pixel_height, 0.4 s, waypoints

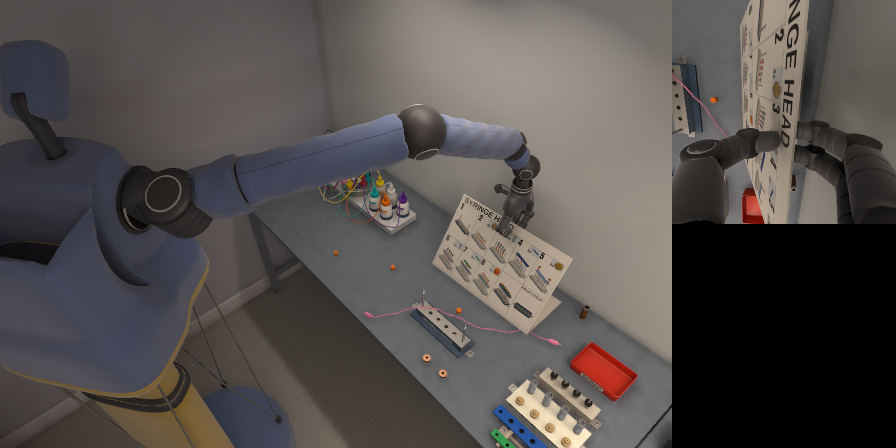R 462 1162 1086, -1 100 -1, 79 1 62, 4, tips 0 -15 158, 15 11 160, -15 11 160. Base. Camera 1402, -7 70 71, 99 10 0

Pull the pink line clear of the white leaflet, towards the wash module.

R510230240500500499496t500511494i500491495m500492495 B500500500
